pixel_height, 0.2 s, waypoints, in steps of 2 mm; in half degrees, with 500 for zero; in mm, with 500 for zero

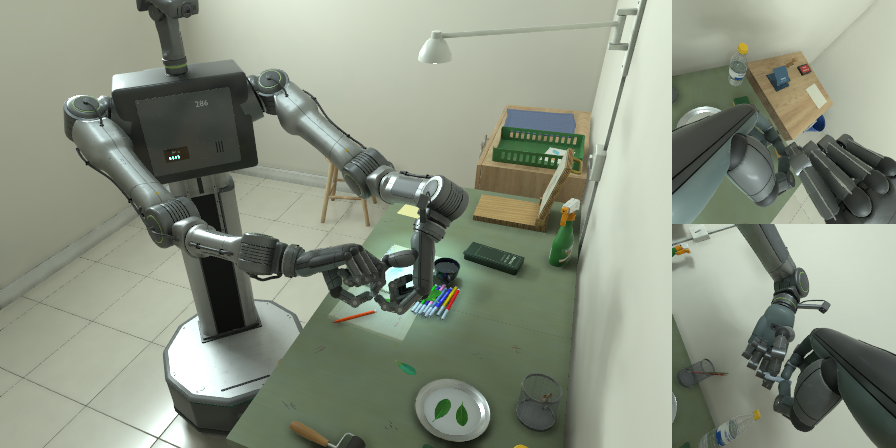R 47 626 730, 64 61 -47, 75 -63 21, 0, tips 20 44 127, 23 63 129, 8 54 75, -12 52 67, -26 50 61. L 41 643 751, -89 44 -13, -39 -58 72, 0, tips 21 -44 129, 22 -66 131, 8 -53 75, -12 -51 67, -26 -50 61. Camera 1738, -3 53 85, 100 5 0

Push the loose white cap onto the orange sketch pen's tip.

R375297556t503521487i505479486m500500500r500500500l501500500 L372296548t500501500i500499500m500500500r500500500l501500500
